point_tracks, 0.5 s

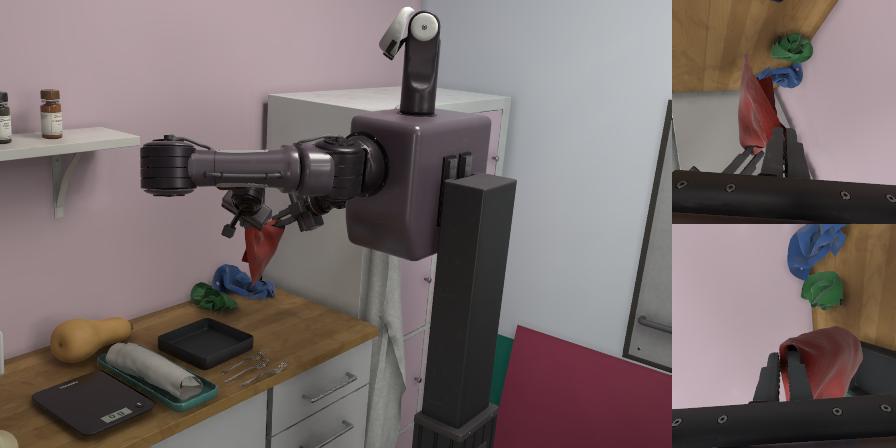R -150 -9 1910, -76 34 55, 32 94 -13, 9. L -220 -2 1792, -14 35 92, -84 -54 7, 2. Base. Camera 1708, 6 -96 -27
0: (311.9, 203.6, 1.844)
1: (275.7, 214.6, 1.912)
2: (279.1, 224.9, 1.908)
10: (246.3, 203.3, 1.681)
11: (240.9, 219.6, 1.792)
12: (248.4, 224.4, 1.791)
base: (0.000, 0.000, 0.000)

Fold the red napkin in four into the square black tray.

0: (313.3, 211.3, 1.849)
1: (277.3, 222.5, 1.917)
2: (280.1, 231.9, 1.912)
10: (248.4, 188.0, 1.674)
11: (235.0, 209.0, 1.776)
12: (241.9, 215.3, 1.774)
